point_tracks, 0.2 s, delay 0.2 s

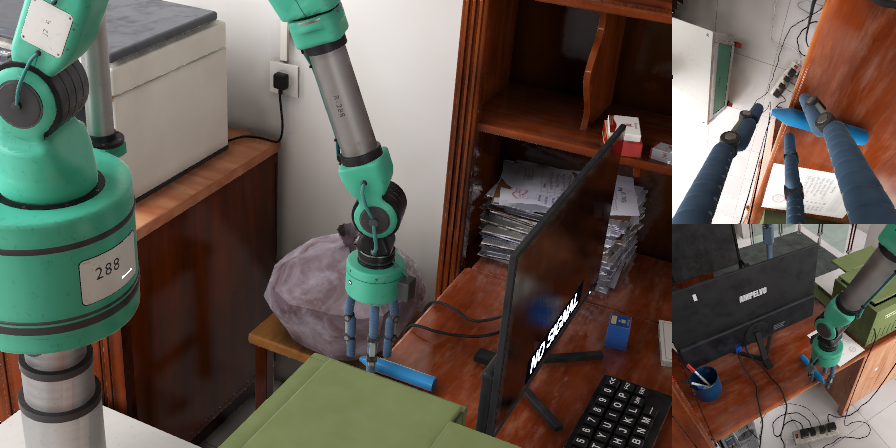R 61 236 1827, -4 88 47, 86 -21 47, 60. Camera 1092, 4 -88 -47
0: (372.5, 298.0, 1.771)
1: (349.9, 360.7, 1.809)
2: (387.3, 348.6, 1.846)

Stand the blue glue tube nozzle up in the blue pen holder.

0: (372.7, 302.7, 1.775)
1: (359.5, 362.0, 1.823)
2: (378.0, 356.0, 1.841)
